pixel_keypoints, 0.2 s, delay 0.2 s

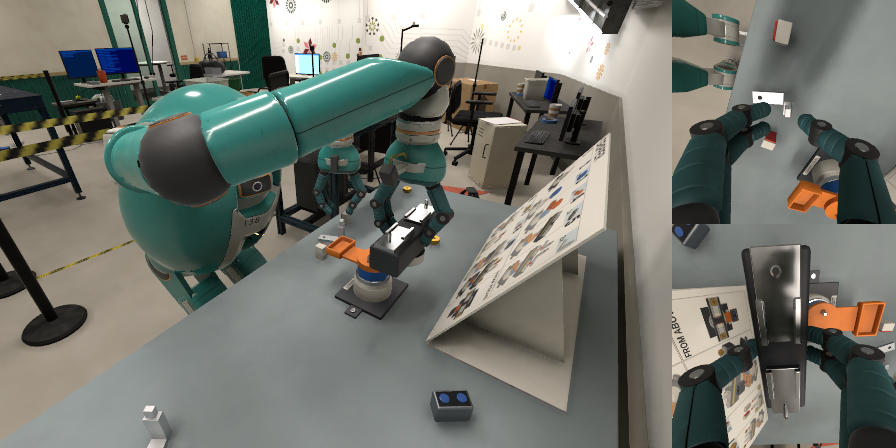R 114 11 529, 1 87 49, -81 -28 52, 41, tips 0 -31 145, 12 27 146, -12 27 146. L 8 -38 756, 2 87 50, 97 12 -23, 28, tips 0 23 145, 12 -21 146, -12 -22 147. Base. Camera 433, -2 -87 -50

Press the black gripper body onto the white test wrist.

R568397515575510521549499506t500540481i500467487m500466486 L502398501514475500491472502t500500500i500500500m500499500 B500500500
